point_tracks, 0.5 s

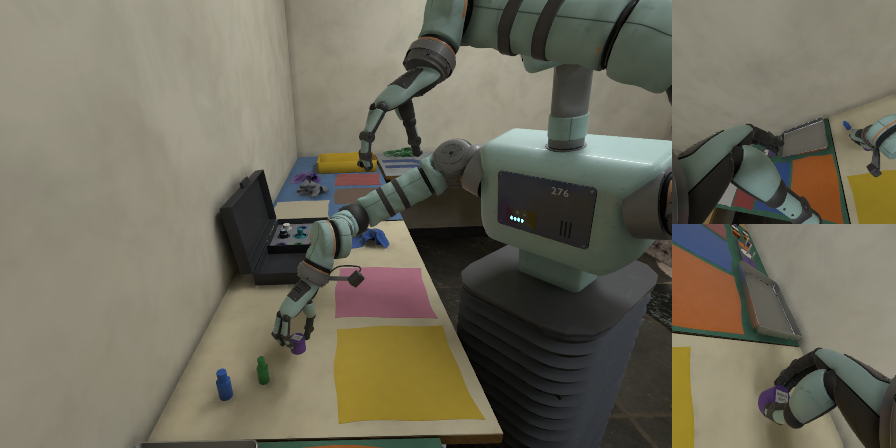R -73 221 676, 4 93 37, -80 25 -55, 23, tips 13 21 105, 18 55 105, 3 58 105. L 79 -96 491, 5 92 38, 82 -25 51, 81, tips 13 10 103, 18 -89 104, 3 -90 105. Base. Camera 548, -4 -93 -38
0: (292.0, 284.1, 0.631)
1: (306.6, 333.1, 0.688)
2: (287.6, 342.7, 0.664)
3: (0.013, 0.021, 0.105)
4: (0.018, 0.055, 0.105)
5: (0.003, 0.058, 0.105)
10: (392.6, 59.9, 0.446)
11: (416.6, 149.1, 0.517)
12: (363.1, 159.8, 0.466)
13: (0.013, 0.010, 0.103)
14: (0.018, -0.089, 0.104)
15: (0.003, -0.090, 0.105)
base: (0.000, 0.000, 0.000)

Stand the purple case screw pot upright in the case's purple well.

0: (285.3, 252.9, 0.738)
1: (296.4, 299.4, 0.787)
2: (284.7, 302.6, 0.778)
3: (0.014, 0.035, 0.101)
4: (0.017, 0.047, 0.103)
5: (0.003, 0.053, 0.103)
10: (392.0, 60.0, 0.447)
11: (416.1, 148.9, 0.518)
12: (362.7, 159.6, 0.467)
base: (0.000, 0.000, 0.001)
